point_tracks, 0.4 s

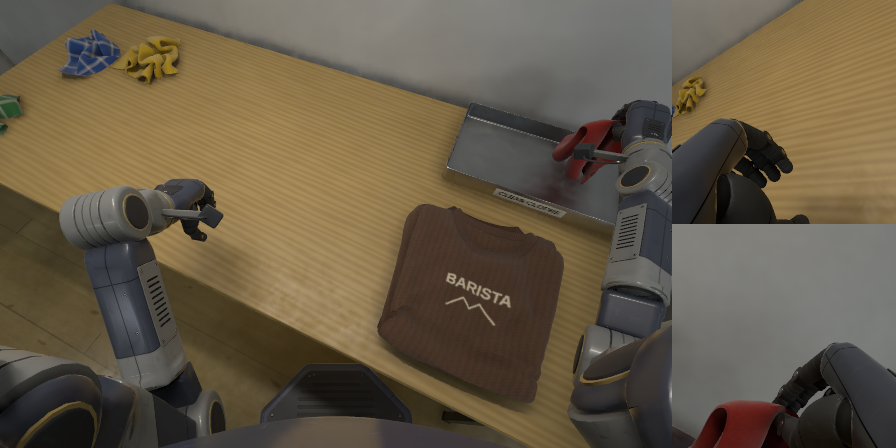R 590 -210 695, 30 -21 93, 30 -91 -30, 0, tips 11 45 121, 19 58 126, 4 60 127, -13 52 123, -28 52 109. L -245 -3 618, 0 49 87, -2 87 -49, 40, tips 15 -19 124, 21 -74 125, 4 -74 125, -12 -75 121, -27 -77 109. Base. Head 0 60. Camera 1483, 0 -50 -87
0: (648.5, 118.7, 0.583)
1: (612.7, 127.9, 0.698)
2: (617.9, 118.4, 0.692)
3: (0.011, 0.045, 0.121)
4: (0.019, 0.058, 0.126)
5: (0.004, 0.060, 0.127)
6: (-0.013, 0.052, 0.123)
7: (-0.028, 0.052, 0.109)
10: (177.3, 182.9, 0.513)
11: (200.3, 235.5, 0.603)
12: (207.4, 207.7, 0.632)
13: (0.015, -0.019, 0.124)
14: (0.021, -0.074, 0.125)
15: (0.004, -0.074, 0.125)
16: (-0.012, -0.075, 0.121)
17: (-0.027, -0.077, 0.109)
base: (0.000, 0.000, 0.000)
head: (0.000, 1.050)

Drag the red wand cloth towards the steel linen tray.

0: (647.0, 89.9, 0.535)
1: (606.2, 111.6, 0.651)
2: (611.0, 101.4, 0.647)
3: (0.020, 0.074, 0.105)
4: (0.020, 0.035, 0.115)
5: (0.005, 0.045, 0.119)
6: (-0.012, 0.051, 0.122)
10: (177.3, 183.0, 0.513)
11: (200.5, 235.6, 0.603)
12: (207.5, 207.8, 0.632)
13: (0.015, -0.020, 0.124)
15: (0.004, -0.075, 0.125)
17: (-0.028, -0.077, 0.110)
head: (-0.001, 1.051)
